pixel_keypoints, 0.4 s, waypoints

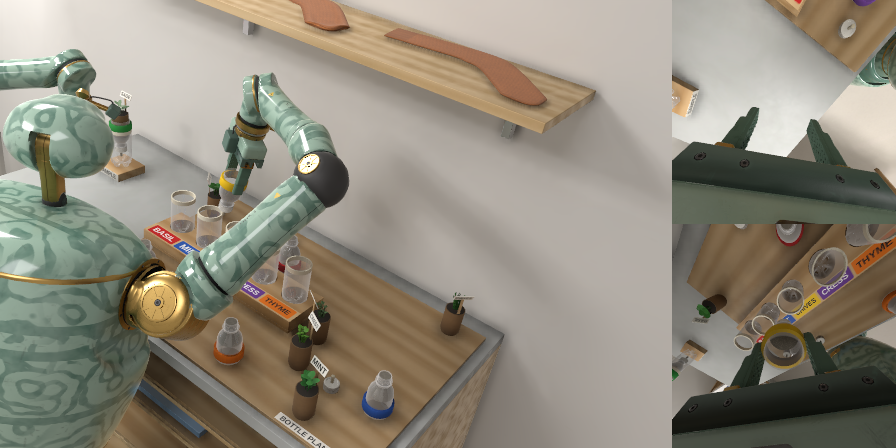R -214 -93 1387, -34 75 56, 35 66 -66, 54. L -581 -145 1493, -14 84 52, -30 47 -83, 68. Base. Camera 929, 15 -84 -52

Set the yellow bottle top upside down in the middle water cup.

R411363511397430502416450511 L241330500232415500256392500 B500500501
